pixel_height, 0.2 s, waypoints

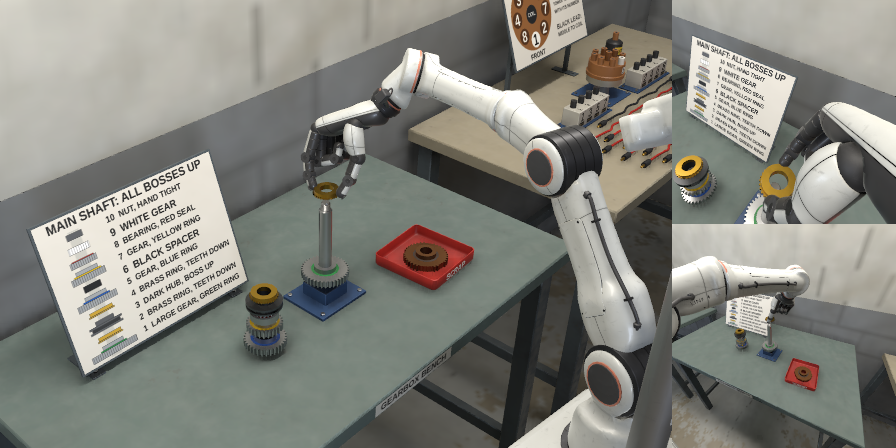R -8 924 1589, -20 91 -37, -88 1 48, 28, tips 20 31 176, 21 97 178, 9 64 89, -14 61 80, -31 59 72. Base. Camera 1202, 1 54 84, 100 -1 0

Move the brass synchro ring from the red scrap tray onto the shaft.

R324189268500499501485t502518496i502483496m500500500r500500500l501500500 B500500500
